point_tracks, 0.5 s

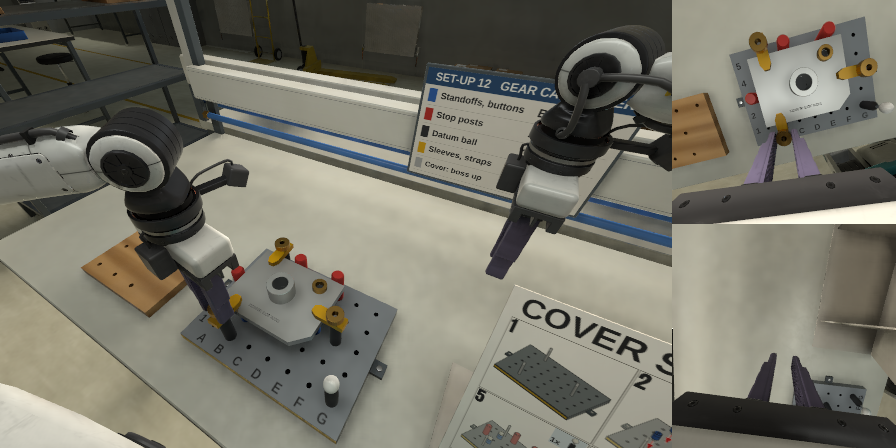R 242 54 434, 0 74 67, -51 58 -64, 27. L -180 124 441, 0 74 67, 81 39 -43, 27. Base. Camera 499, 0 -74 -67
0: (535.1, 194.2, 0.353)
1: (500.7, 249.5, 0.449)
2: (495.6, 270.5, 0.419)
10: (188.8, 251.8, 0.361)
11: (225.3, 313.8, 0.431)
12: (205.6, 297.9, 0.451)
base: (0.000, 0.000, 0.000)

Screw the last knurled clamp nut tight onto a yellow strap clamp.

0: (535.3, 194.1, 0.353)
1: (500.8, 249.4, 0.449)
2: (495.7, 270.5, 0.419)
10: (190.4, 251.9, 0.361)
11: (213.3, 311.5, 0.434)
12: (219.6, 300.0, 0.449)
